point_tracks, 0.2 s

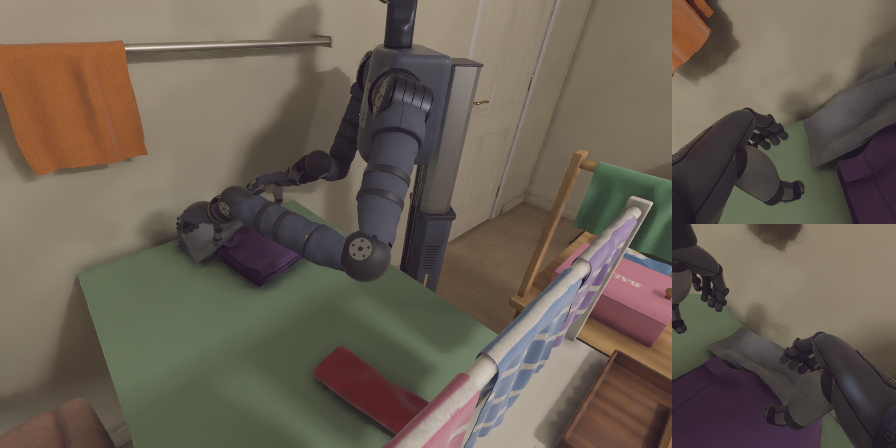R -220 -52 1022, -40 80 45, -86 -50 11, 59, tips 15 10 124, 21 83 126, 4 84 125, -13 84 122, -28 86 109. L -345 25 920, -27 69 67, 82 53 -22, 59, tips 15 -10 125, 21 -84 126, 4 -84 125, -12 -84 122, -28 -87 109. Base. Camera 1441, 3 -85 -53
0: (273.2, 169.5, 0.969)
1: (271.2, 211.7, 1.018)
2: (248.7, 198.5, 1.027)
3: (0.015, 0.010, 0.124)
4: (0.021, 0.083, 0.126)
5: (0.004, 0.084, 0.125)
6: (-0.013, 0.084, 0.122)
7: (-0.028, 0.086, 0.109)
10: (204.6, 198.8, 0.839)
11: (215.0, 240.5, 0.911)
12: (193.0, 224.4, 0.928)
13: (0.015, -0.010, 0.125)
14: (0.021, -0.084, 0.126)
15: (0.004, -0.084, 0.125)
16: (-0.012, -0.084, 0.122)
17: (-0.028, -0.087, 0.109)
base: (0.000, 0.000, 0.000)

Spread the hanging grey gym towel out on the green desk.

0: (273.1, 169.4, 0.969)
1: (271.1, 211.6, 1.018)
2: (248.6, 198.4, 1.027)
5: (0.004, 0.083, 0.125)
6: (-0.013, 0.083, 0.122)
10: (203.9, 203.0, 0.833)
11: (215.2, 242.4, 0.912)
12: (195.1, 224.1, 0.932)
13: (0.015, -0.009, 0.125)
